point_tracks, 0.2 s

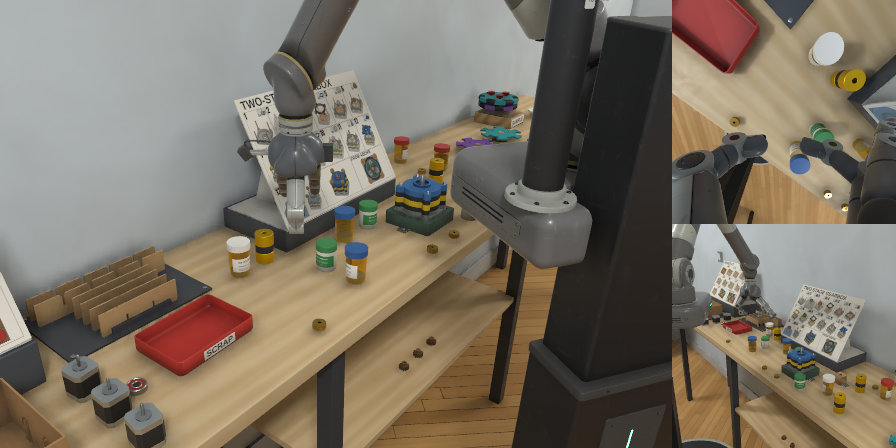R -71 -5 1133, -1 90 44, -2 -44 90, 38, tips 0 -32 158, 30 121 160, 0 29 160, -30 124 157. Base. Camera 647, 1 -90 -44
0: (295.5, 159.8, 1.080)
1: (296.2, 227.2, 1.107)
2: (297.4, 213.6, 1.159)
3: (0.000, -0.032, 0.158)
4: (0.030, 0.121, 0.160)
5: (0.000, 0.029, 0.160)
6: (-0.030, 0.124, 0.157)
base: (0.000, 0.000, 0.000)

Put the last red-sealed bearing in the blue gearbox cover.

0: (270.6, 168.7, 1.038)
1: (274.0, 238.7, 1.065)
2: (271.9, 224.2, 1.117)
3: (0.000, -0.032, 0.157)
4: (0.030, 0.126, 0.156)
5: (0.000, 0.030, 0.160)
